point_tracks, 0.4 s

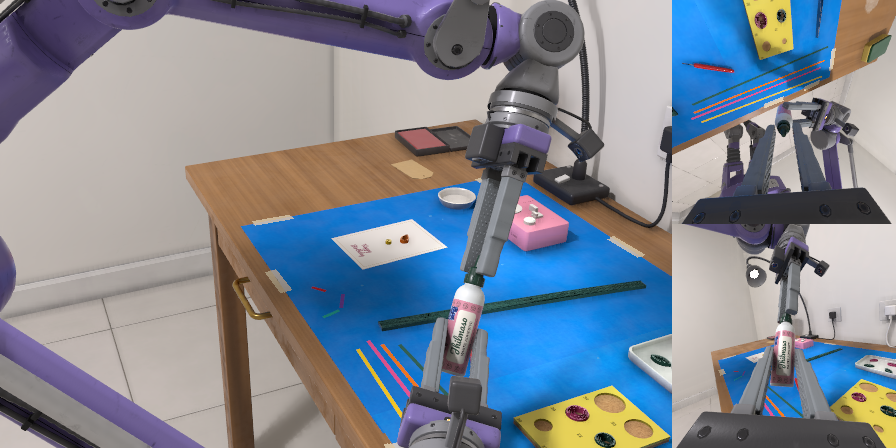R 123 112 768, 21 -56 80, 96 28 -6, 29. L 145 39 781, -28 96 -8, 31 1 -95, 24. Camera 1339, 0 -88 -47
0: (448.1, 429.8, 0.672)
1: (435.1, 329.4, 0.770)
2: (482.9, 343.4, 0.767)
10: (509.9, 148.8, 0.791)
11: (489.5, 262.9, 0.760)
12: (468.4, 260.6, 0.802)

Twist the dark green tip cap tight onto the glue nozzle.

0: (448.0, 429.1, 0.673)
1: (437.4, 329.6, 0.770)
2: (480.5, 342.2, 0.768)
10: (516.7, 107.5, 0.796)
11: (499.0, 219.9, 0.765)
12: (474.4, 218.8, 0.806)
